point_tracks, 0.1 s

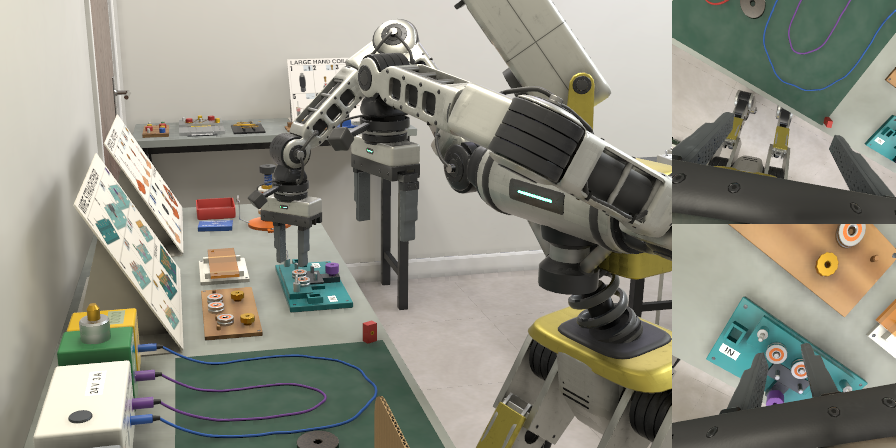R -85 65 1627, 0 96 28, -86 -14 49, 39. L 70 -3 1220, 1 96 28, -48 -24 84, 110. Base. Camera 1413, -1 -96 -28
0: (289.9, 196.3, 1.594)
1: (303.9, 259.1, 1.613)
2: (278.4, 254.3, 1.642)
10: (383.7, 138.7, 1.187)
11: (360.6, 210.8, 1.275)
12: (408.3, 231.9, 1.165)
base: (0.000, 0.000, 0.000)

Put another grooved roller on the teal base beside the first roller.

0: (265.9, 195.5, 1.582)
1: (280.7, 258.8, 1.600)
2: (255.5, 254.1, 1.629)
10: (383.4, 138.8, 1.187)
11: (360.4, 210.9, 1.275)
12: (408.1, 232.0, 1.165)
